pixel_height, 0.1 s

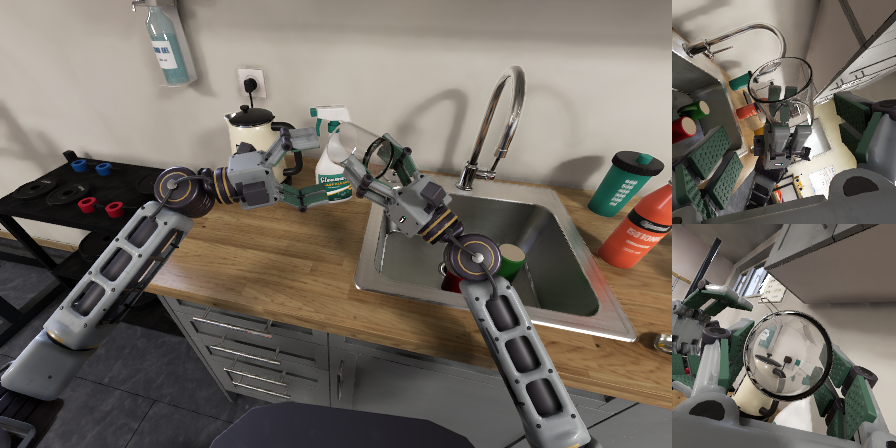R 59 249 457, -66 -40 64, 73 -13 67, 72. L -28 261 446, 98 -11 18, -10 -99 -8, 104. Camera 684, 0 66 75, 100 0 0

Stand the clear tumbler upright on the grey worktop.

R369157436500500500490 L323165427
